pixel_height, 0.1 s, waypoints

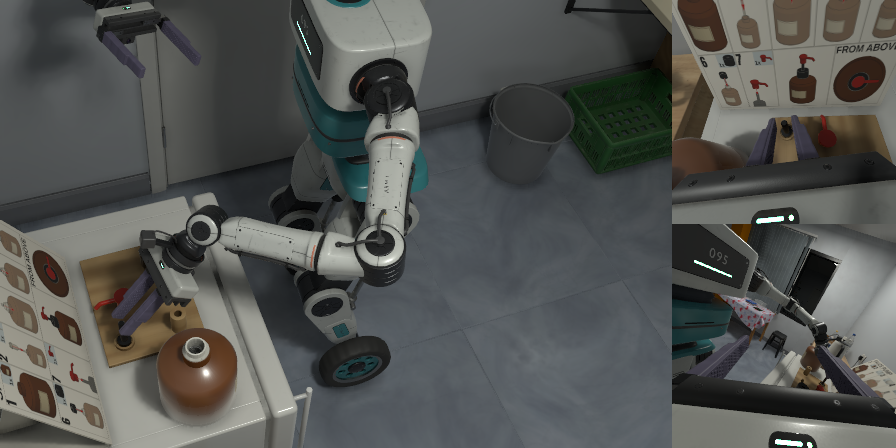R -213 1249 1327, 66 7 -75, -70 -30 -65, 128. L -247 1437 843, -57 76 -32, -48 0 88, 28. Base. Camera 1522, 8 79 60, 100 -10 0

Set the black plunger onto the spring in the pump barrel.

R167062273 L121323076501499500500 B500500500
